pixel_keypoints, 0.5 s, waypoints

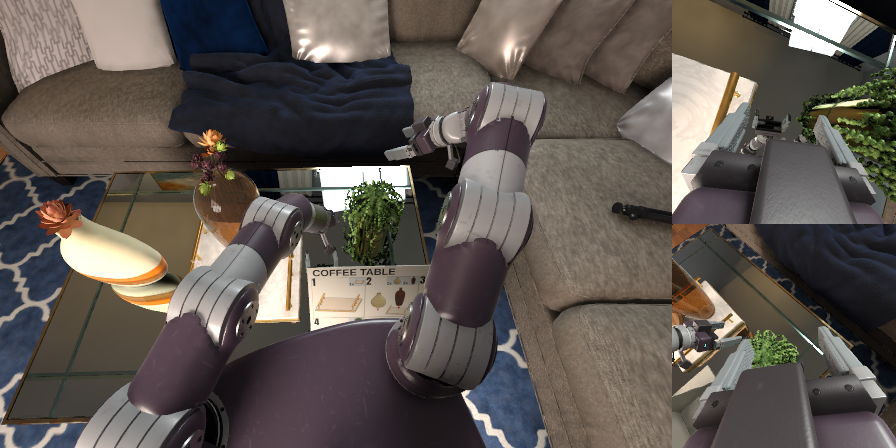R 176 -223 893, -60 1 80, 56 -71 42, 94. L -56 -9 1033, -3 1 100, 98 -18 3, 94. Base. Camera 980, 0 -53 -85

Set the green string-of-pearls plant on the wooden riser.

R610406601568427608593403597 L481494505499489504464500505 B500500500
